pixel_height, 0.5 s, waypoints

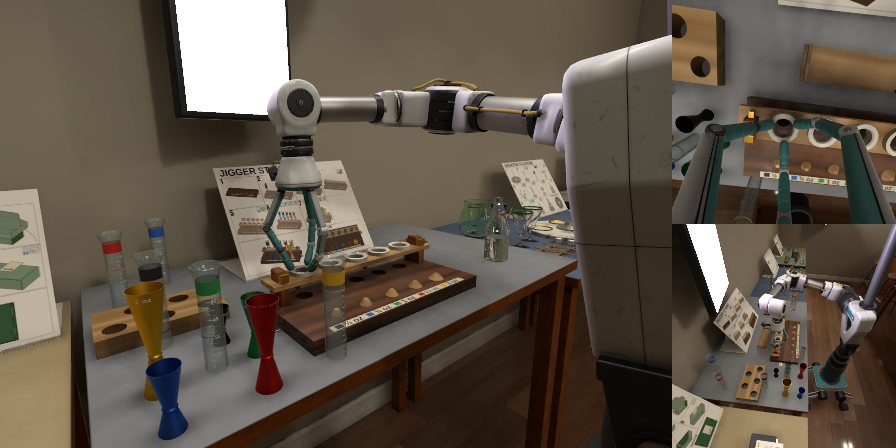R -70 217 651, 0 100 0, 97 0 24, 33, tips 0 -23 199, 20 11 199, -19 12 199. Base. Camera 308, -1 21 98, 100 3 0

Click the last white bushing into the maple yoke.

R302266084500500500496t500504499i496498499m504497498 B500500500
